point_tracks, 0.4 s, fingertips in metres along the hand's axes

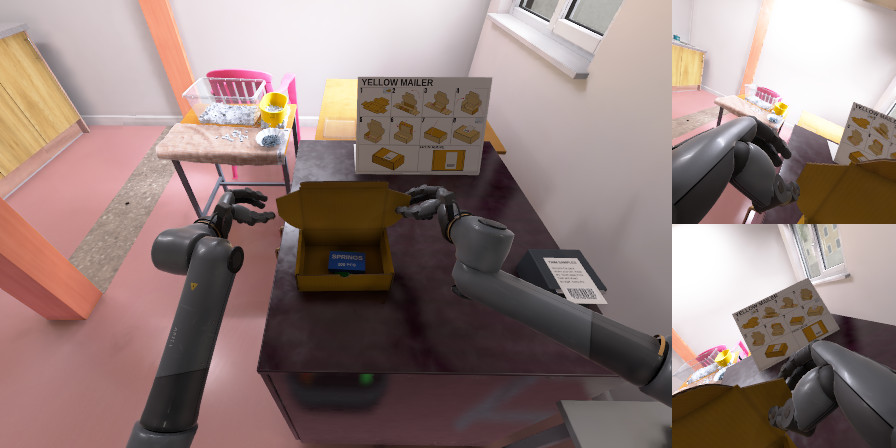R 161 -46 680, -71 -1 70, 58 -59 57, 33, tips 16 22 123, 26 71 124, 6 71 124, -13 40 66. L -161 -36 671, 70 0 71, 54 66 -53, 32, tips 17 -23 123, 26 -71 125, 6 -71 125, -13 -40 66. Base. Head 0 46. Camera 1476, 0 -70 -72
0: (458.2, 200.9, 0.596)
1: (400.3, 209.4, 0.665)
2: (410.5, 196.8, 0.695)
3 thumb: (0.016, 0.022, 0.123)
4 index: (0.026, 0.071, 0.124)
5 middle: (0.006, 0.071, 0.124)
6 ring: (-0.013, 0.040, 0.066)
10: (209.9, 204.8, 0.586)
11: (268.2, 214.6, 0.657)
12: (258.8, 200.1, 0.685)
13 thumb: (0.017, -0.023, 0.123)
14 index: (0.026, -0.071, 0.125)
15 middle: (0.006, -0.071, 0.125)
16 ring: (-0.013, -0.040, 0.066)
base: (0.000, 0.000, 0.000)
head: (0.000, 0.802)

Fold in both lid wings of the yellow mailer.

3 thumb: (0.017, 0.022, 0.123)
5 middle: (0.006, 0.072, 0.124)
6 ring: (-0.013, 0.041, 0.066)
10: (218.4, 204.1, 0.586)
11: (275.4, 210.5, 0.661)
12: (263.7, 198.1, 0.689)
15 middle: (0.006, -0.070, 0.125)
